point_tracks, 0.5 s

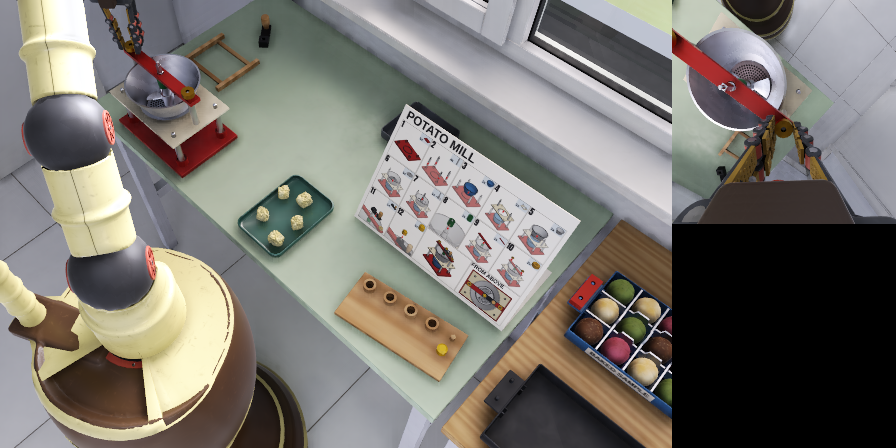R -479 -424 1469, 0 54 84, -100 -4 2, 27. Base. Camera 1254, 0 -53 -85
0: (112.9, -3.5, 1.368)
1: (138.1, 40.2, 1.469)
2: (117.9, 39.5, 1.470)
base: (0.000, 0.000, 0.000)

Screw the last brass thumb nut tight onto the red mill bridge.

0: (113.3, -3.6, 1.368)
1: (134.3, 43.3, 1.463)
2: (121.9, 36.7, 1.475)
